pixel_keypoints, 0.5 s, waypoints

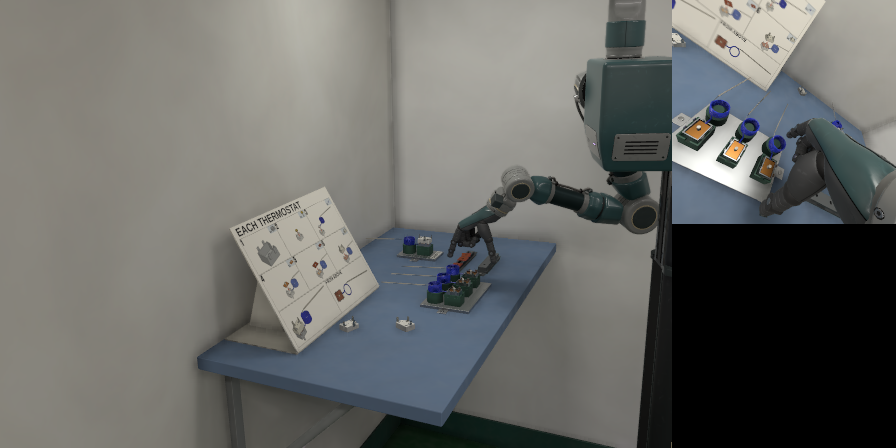R 349 83 1718, 1 97 23, -86 -11 49, 70, tips 15 -11 123, 15 105 124, 6 43 75, -10 40 66, -21 39 59. Base. Camera 642, -5 -96 -27

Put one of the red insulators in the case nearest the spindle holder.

R633471520645540523620535516t501515500i500482497m500500499r500500500l500501499 B500501500
